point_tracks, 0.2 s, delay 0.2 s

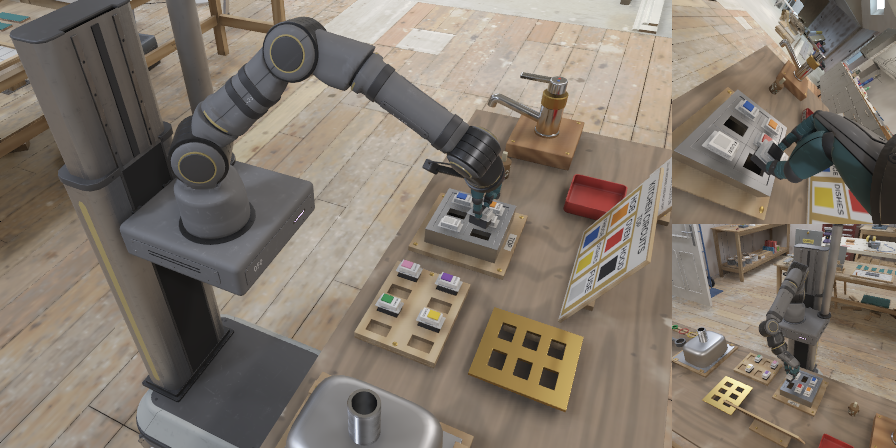R 273 -28 1042, 4 75 66, 63 -53 56, 10, tips 13 23 105, 13 51 106, 6 38 53. Base. Camera 787, -4 -75 -66
0: (491.8, 153.7, 0.963)
1: (478.5, 211.8, 1.034)
2: (486.3, 203.5, 1.051)
3: (0.013, 0.023, 0.105)
4: (0.013, 0.051, 0.106)
5: (0.006, 0.038, 0.053)
base: (0.000, 0.000, 0.000)

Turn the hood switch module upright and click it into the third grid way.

0: (491.1, 164.4, 0.978)
1: (480.3, 219.7, 1.052)
2: (483.3, 213.3, 1.065)
3: (0.014, 0.040, 0.100)
4: (0.016, 0.035, 0.099)
